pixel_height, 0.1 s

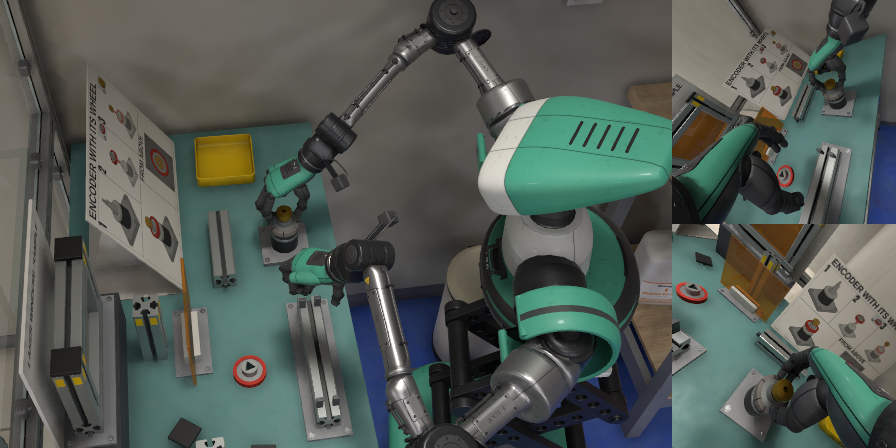R -45 1392 1124, 0 100 0, -96 0 -27, 38, tips 15 21 124, 23 74 125, 6 73 125, -10 40 66, -21 39 60. L 17 1298 877, 0 100 0, 86 0 -52, 68, tips 15 -5 124, 24 -88 126, 6 -89 126, -10 -40 66, -22 -39 60. Base. Camera 1502, 3 78 62, 100 -4 0

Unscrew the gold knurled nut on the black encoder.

R284212111500551501501t500500500i500501500m500500500r500500500l499500500 L314288204500500500501t500500500i500500500m500499500r500500500l501500500 B500500500
